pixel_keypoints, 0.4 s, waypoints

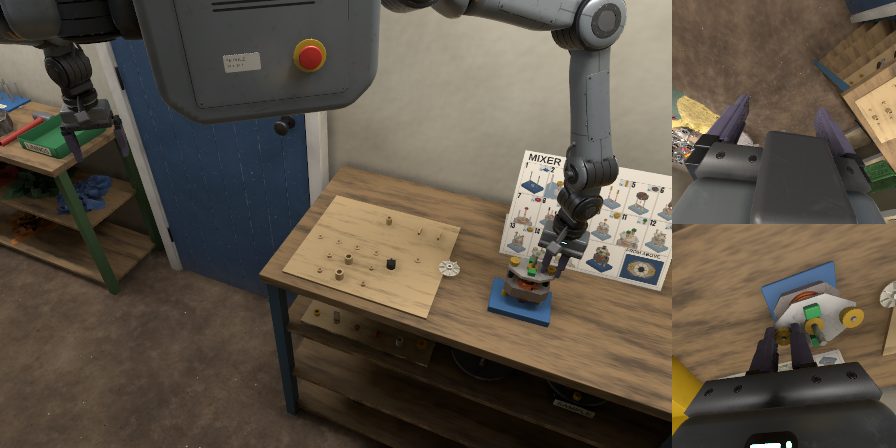R 519 108 1156, 1 76 65, -87 -31 37, 21. L -555 -170 1139, 1 75 66, 98 -15 16, 94. Base. Camera 995, -1 -75 -66

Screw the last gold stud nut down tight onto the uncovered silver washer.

R728511499720571498707561500 L249323500
